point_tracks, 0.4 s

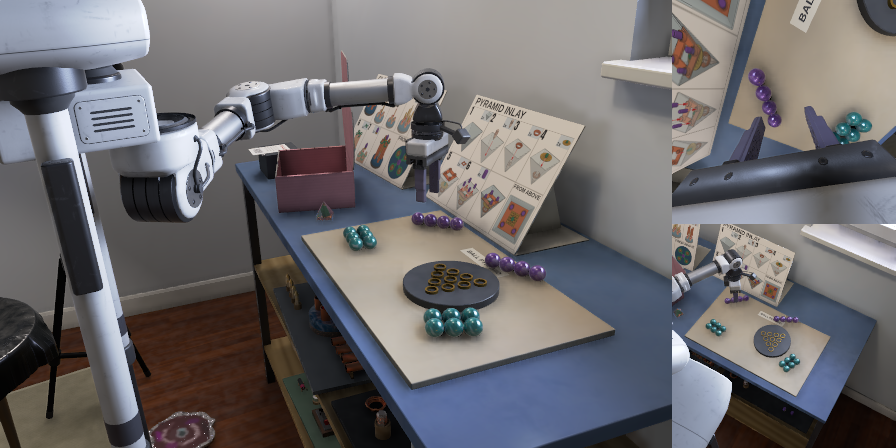R 198 -70 1292, 6 93 37, -54 34 -77, 57. Base. Camera 541, -6 -92 -38
0: (426.8, 135.9, 1.247)
1: (434.2, 185.4, 1.321)
2: (419.2, 196.1, 1.262)
base: (0.000, 0.000, 0.000)

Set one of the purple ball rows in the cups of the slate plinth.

0: (430.3, 140.7, 1.275)
1: (436.3, 188.7, 1.350)
2: (424.3, 199.8, 1.289)
